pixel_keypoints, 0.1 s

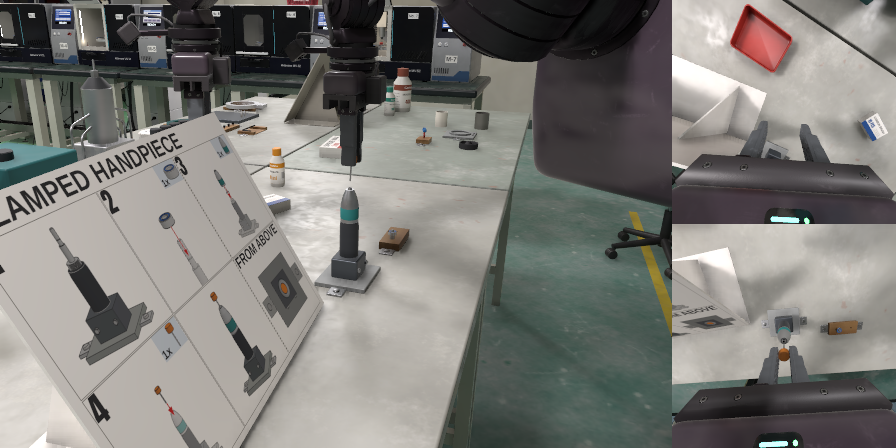R 22 -99 848, 0 94 34, 34 -32 89, 14. L -194 -124 849, -1 94 34, -6 -34 94, 46. Base. Camera 395, 1 -94 -34

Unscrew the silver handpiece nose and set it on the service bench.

R525244499522376507526372492 L371242499380364499372378499 B500500500
